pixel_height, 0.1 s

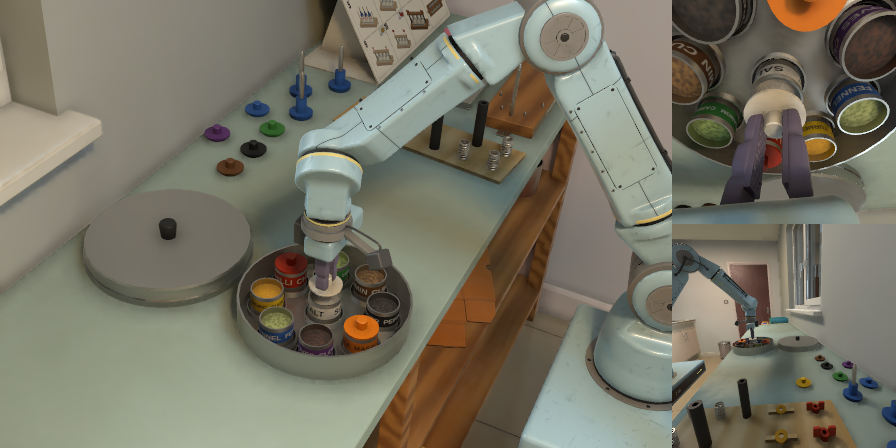R 26 841 1008, 0 100 0, -45 0 -90, 14. Camera 920, 3 59 80, 100 -5 0

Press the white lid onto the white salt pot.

R322285066500500500486
